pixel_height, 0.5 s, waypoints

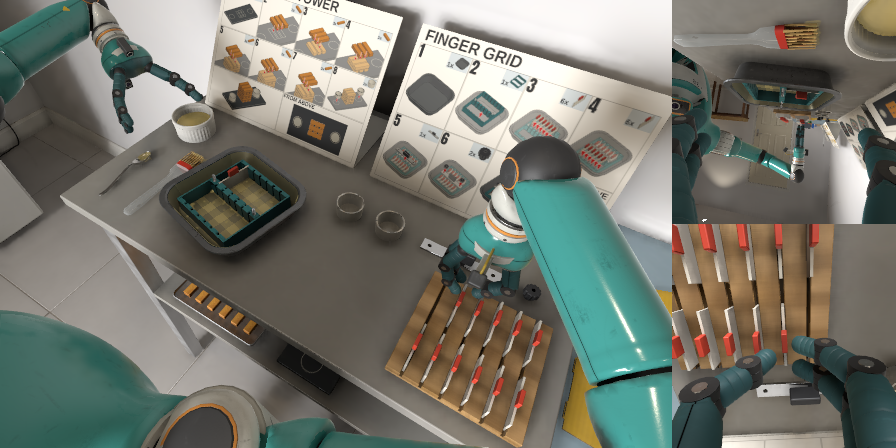R 217 509 297, 0 100 1, -86 -1 52, 13, tips 0 -15 145, 12 15 147, -12 14 147. L -318 471 655, 62 49 -61, 68 6 73, 126, tips 0 75 146, 12 -73 146, -12 -73 146. Camera 594, 3 78 63, 100 -4 0

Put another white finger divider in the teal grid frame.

R465289069500500500501t500500500i500500500m500501500 L162107123t500500500i500500500m500500500
